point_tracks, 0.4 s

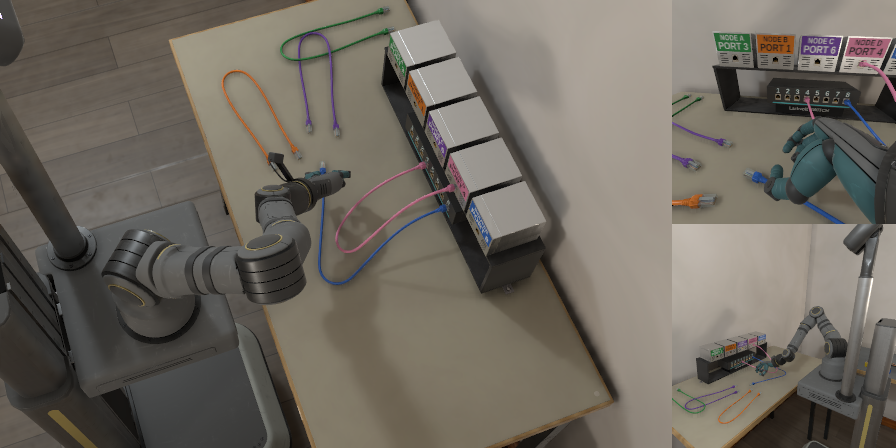R -20 -101 1726, -7 -27 96, 100 -7 5, 11, tips 15 22 91, 15 56 91, 5 36 62. Base. Camera 2351, 2 -45 -89
0: (328.5, 186.1, 1.611)
1: (317.1, 173.0, 1.725)
2: (332.7, 172.0, 1.727)
3: (0.015, 0.022, 0.091)
4: (0.015, 0.056, 0.091)
5: (0.005, 0.036, 0.062)
base: (0.000, 0.000, 0.000)

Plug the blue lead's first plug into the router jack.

0: (327.8, 189.7, 1.621)
1: (315.8, 177.0, 1.736)
2: (331.2, 175.9, 1.738)
5: (0.005, 0.037, 0.061)
